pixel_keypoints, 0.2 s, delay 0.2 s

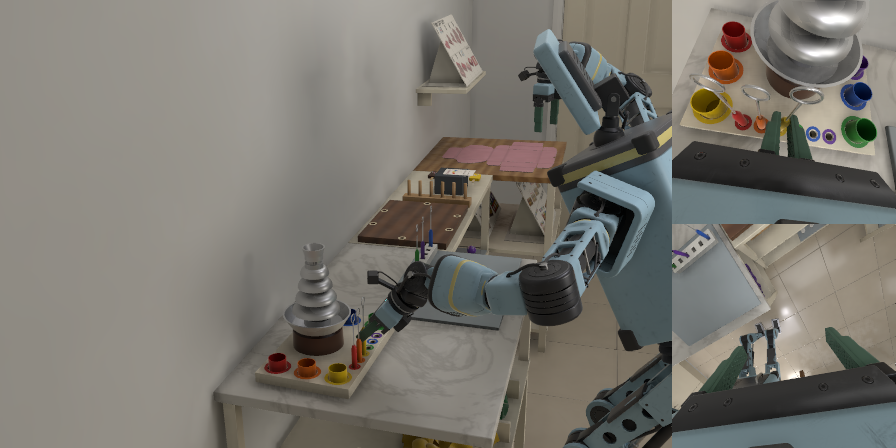R 609 -290 2167, 4 94 33, 58 -29 76, 110. L 63 248 1678, -60 62 51, 40 -32 86, 11. Base. Camera 1676, -4 -94 -34

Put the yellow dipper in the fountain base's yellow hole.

R710288500 L561626502529666501525673504
